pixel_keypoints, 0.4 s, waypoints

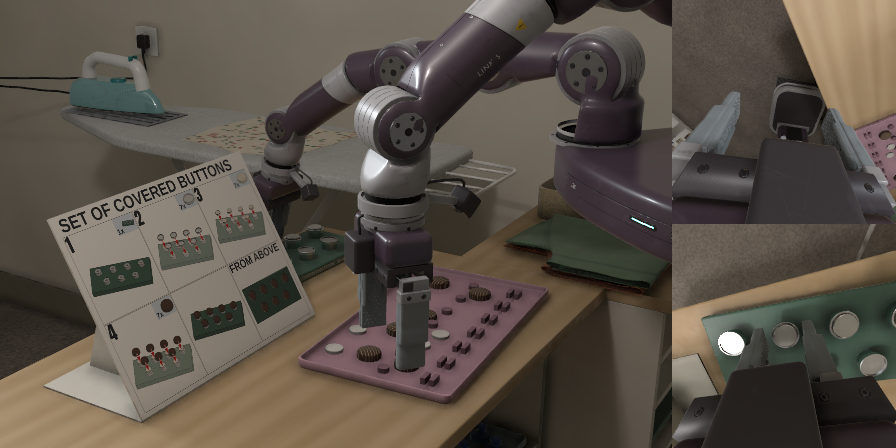R -127 20 1958, -19 87 45, 59 -26 76, 41. L 57 114 1084, 0 94 33, -33 -31 89, 94. Base. Camera 1503, 0 -94 -33

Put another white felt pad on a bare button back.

R464412473443506474460495472 L555500500534632500575698500 B500500500
